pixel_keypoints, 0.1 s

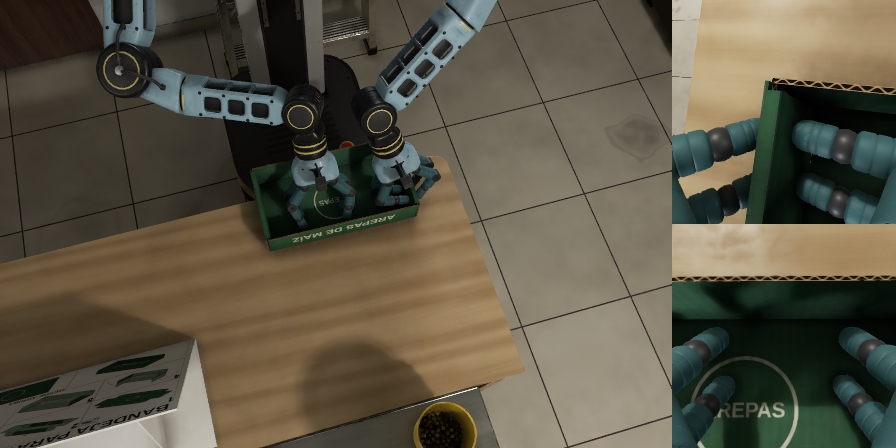R -25 -20 1227, 14 81 57, -97 23 -9, 69, tips 19 -43 129, 19 43 129, -19 43 129, -19 -43 129. L 146 -50 1240, 37 64 67, -90 42 9, 10, tips 19 12 106, 19 -15 108, -19 -15 108, -19 15 107. Base. Camera 1165, 0 -36 -93

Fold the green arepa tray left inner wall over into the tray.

R476405509510477510462494509t500500500i500500500m500502501r500491500 L556392499570463499579456500t500495495i500513489m500513489r500487490 B500500500
